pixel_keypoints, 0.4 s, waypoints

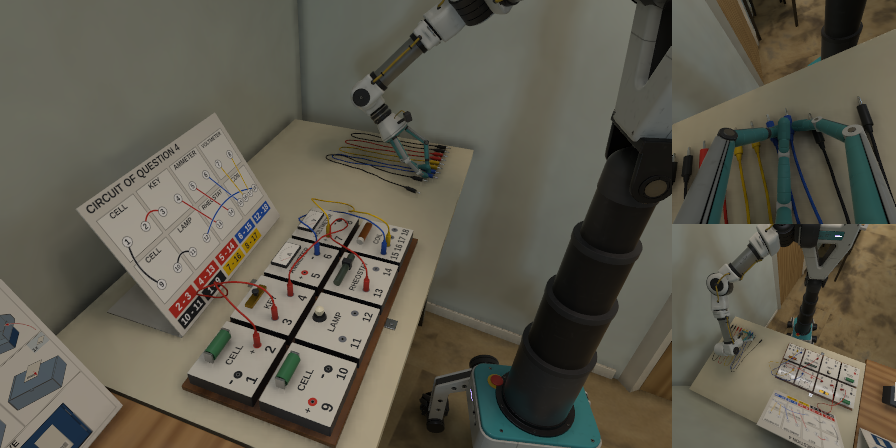R 268 -151 1373, 64 75 17, -77 64 4, 14, tips 0 -2 198, 15 10 197, 18 -10 178. Base. Camera 711, 0 -80 -60

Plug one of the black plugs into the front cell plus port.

R564363482593408483587415483t500510496i486492495m500500500 B500500500
